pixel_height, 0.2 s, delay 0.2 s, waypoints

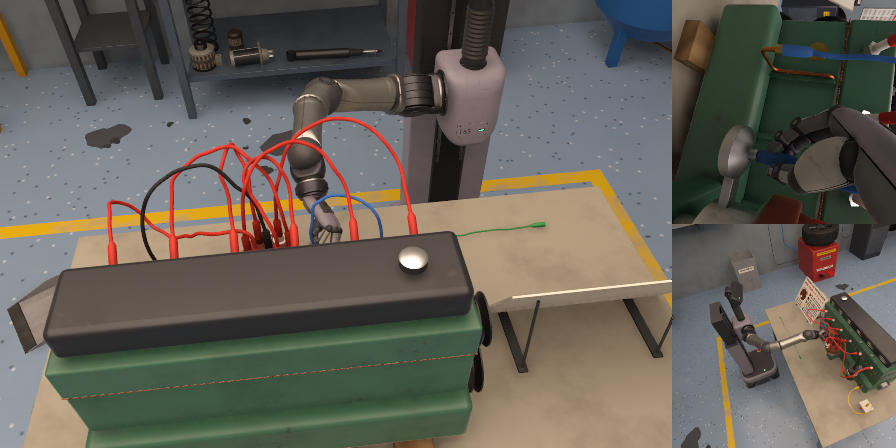R -73 895 772, -37 74 -56, 77 -9 -63, 3, tips 8 36 103, 21 51 105, 6 52 104, -9 36 47. Base. Camera 1102, -3 72 69, 100 4 0

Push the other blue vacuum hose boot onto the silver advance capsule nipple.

R314256205504500501497t508526486i497485494m499487493r500500500
